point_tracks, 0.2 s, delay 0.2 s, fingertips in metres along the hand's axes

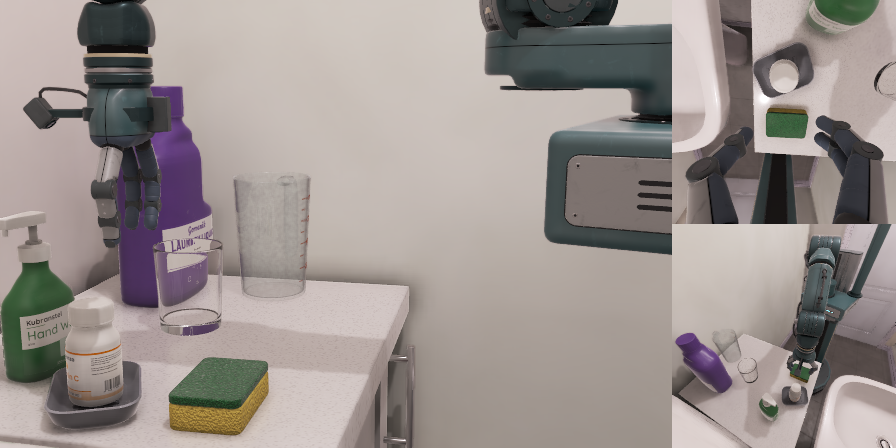R -194 0 695, 0 98 19, 8 -19 98, 61, tips 0 -38 122, 10 37 123, -10 37 123. Camera 313, 0 -98 -19
0: (119.1, 91.7, 0.673)
1: (110.0, 231.6, 0.656)
2: (140.7, 215.1, 0.735)
3 thumb: (0.000, -0.038, 0.122)
4 index: (0.010, 0.037, 0.123)
5 middle: (-0.010, 0.037, 0.123)

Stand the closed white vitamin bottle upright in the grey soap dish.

done
